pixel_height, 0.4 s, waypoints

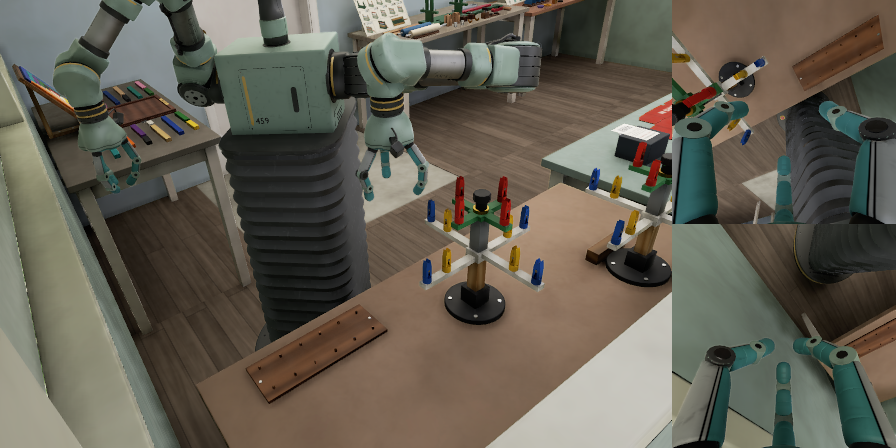R -533 466 948, 0 100 0, 84 0 -54, 26, tips 0 -21 146, 18 10 146, -19 10 147. L 60 470 835, 0 100 0, -82 0 -57, 90, tips 0 53 147, 46 -27 147, -46 -26 147. Base. Camera 829, -6 55 83, 99 10 0

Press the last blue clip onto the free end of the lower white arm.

R119181364500500500499t500500500i500500500m500500500 L389181363500500500501t500500500i501500500m500499500 B500500500
